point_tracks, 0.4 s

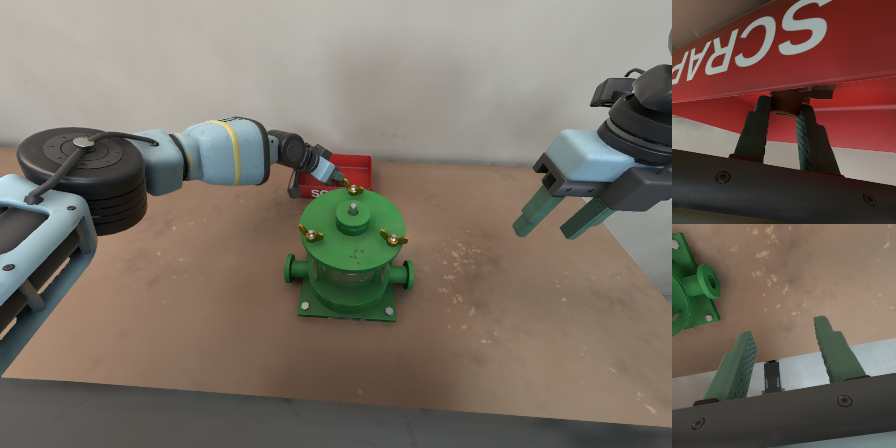R 273 4 317, -1 64 77, 100 5 -3, 52. L 1 -141 693, 54 9 84, -66 -57 48, 24. Base. Camera 483, 0 -64 -77
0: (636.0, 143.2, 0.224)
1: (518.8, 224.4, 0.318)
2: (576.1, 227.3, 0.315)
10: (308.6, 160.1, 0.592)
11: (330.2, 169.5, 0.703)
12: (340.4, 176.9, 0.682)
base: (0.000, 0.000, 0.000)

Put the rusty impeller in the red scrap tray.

0: (635.5, 142.9, 0.224)
1: (518.5, 224.1, 0.318)
2: (575.9, 227.0, 0.315)
10: (308.9, 159.9, 0.592)
11: (327.5, 167.8, 0.710)
12: (343.4, 179.2, 0.677)
